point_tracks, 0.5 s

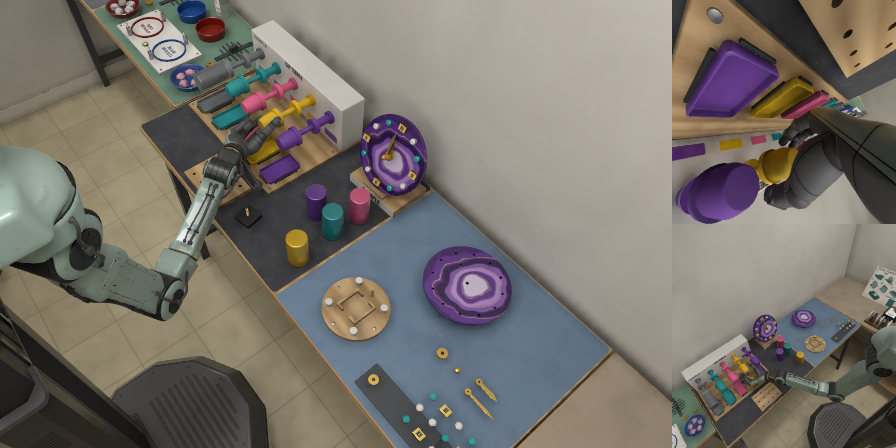R -192 -290 1528, 66 -70 28, -50 -12 86, 69, tips 19 12 149, 31 100 150, 8 101 150, -13 48 78. Base. Camera 1210, 1 -57 -82
0: (238.2, 149.3, 1.494)
1: (274.2, 121.0, 1.490)
2: (262.0, 122.3, 1.566)
3: (0.019, 0.012, 0.149)
4: (0.031, 0.100, 0.150)
5: (0.008, 0.101, 0.150)
6: (-0.013, 0.048, 0.078)
base: (0.000, 0.000, 0.000)

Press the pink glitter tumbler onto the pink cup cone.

0: (230.6, 153.5, 1.485)
1: (267.0, 125.2, 1.480)
2: (254.9, 126.0, 1.557)
6: (-0.013, 0.048, 0.079)
base: (0.000, 0.000, -0.001)
